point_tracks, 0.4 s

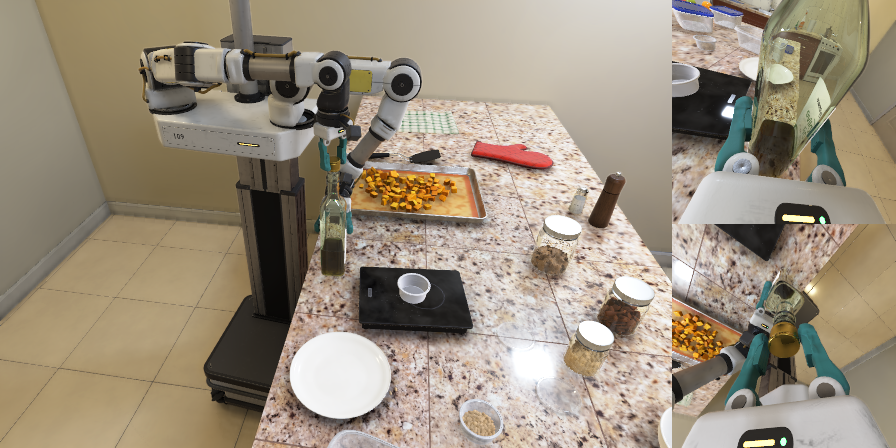R -6 -139 957, 0 82 58, -72 40 -57, 31. L -5 8 1074, -9 68 -73, -100 -6 7, 63. Camera 753, 0 -82 -58
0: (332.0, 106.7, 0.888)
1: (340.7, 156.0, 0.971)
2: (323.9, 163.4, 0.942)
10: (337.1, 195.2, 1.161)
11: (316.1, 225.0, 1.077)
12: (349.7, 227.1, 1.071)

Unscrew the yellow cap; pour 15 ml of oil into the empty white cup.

0: (332.0, 104.4, 0.885)
1: (335.6, 156.2, 0.960)
2: (329.0, 159.1, 0.949)
10: (337.0, 195.5, 1.162)
11: (318.1, 225.7, 1.078)
12: (347.7, 227.4, 1.073)
